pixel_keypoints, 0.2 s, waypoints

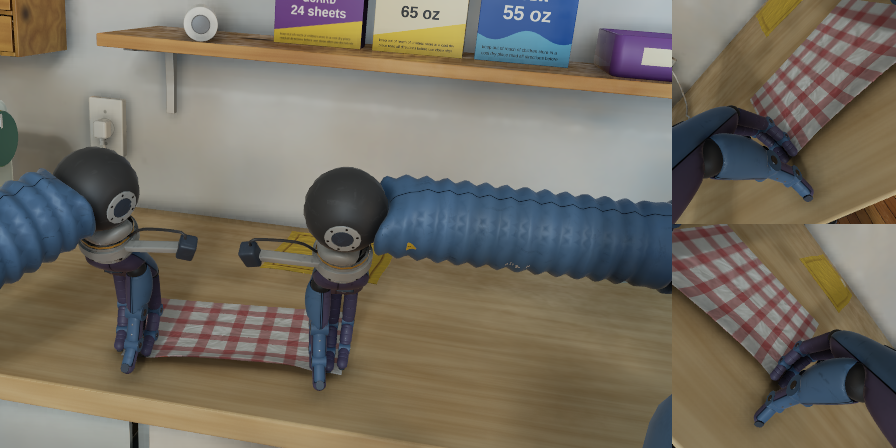R -18 173 895, -8 98 18, 2 -18 98, 38, tips 15 15 144, 23 67 142, 6 67 142, -11 69 138. L -244 155 899, -7 98 18, -2 18 -98, 36, tips 15 -16 144, 23 -67 142, 6 -68 142, -11 -69 138. Camera 469, 7 -95 -31

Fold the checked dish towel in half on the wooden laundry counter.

R491571481483732481485704482t500500500m500499500r500500500 L297548481287707481301682482t500501500i500500500r500500500
